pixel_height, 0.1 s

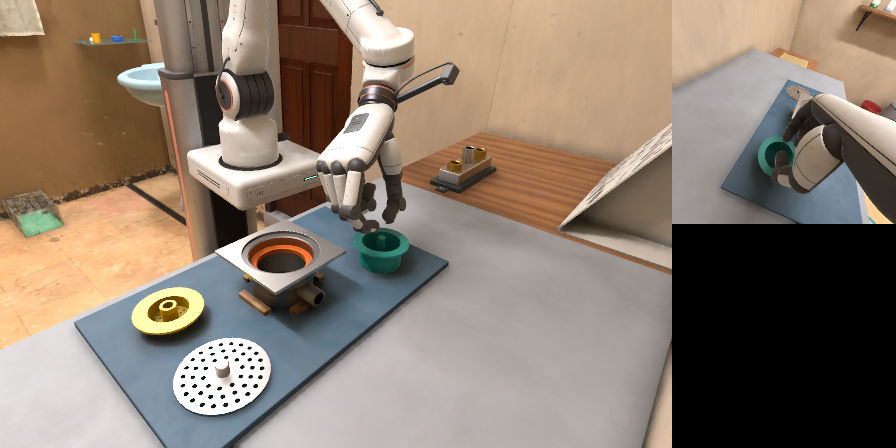R 78 320 556, 24 94 -24, -67 -2 -75, 9, tips 24 44 155, 25 89 157, 9 62 105, -14 57 94, -30 56 84. Camera 396, 1 49 87, 100 -2 0

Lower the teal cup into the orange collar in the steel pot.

R380235061500500500497t500503500i500497500m500500500r500500500l500500500
